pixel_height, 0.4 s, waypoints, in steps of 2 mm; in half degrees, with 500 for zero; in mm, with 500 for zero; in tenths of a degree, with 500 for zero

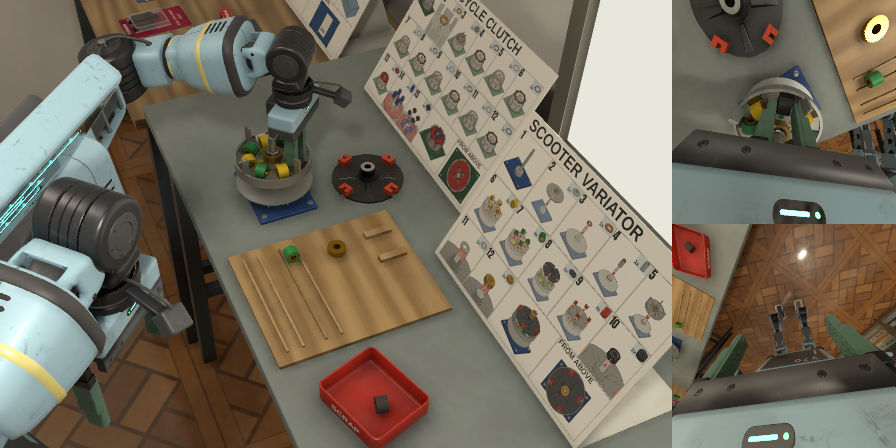R -213 743 542, 0 100 0, -34 0 -94, 110. L -70 1003 1192, 0 100 0, -37 0 -93, 22. Base. Camera 1946, 0 70 71, 100 0 0

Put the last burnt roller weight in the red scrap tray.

R127367602 L295153472500500500478 B500500500
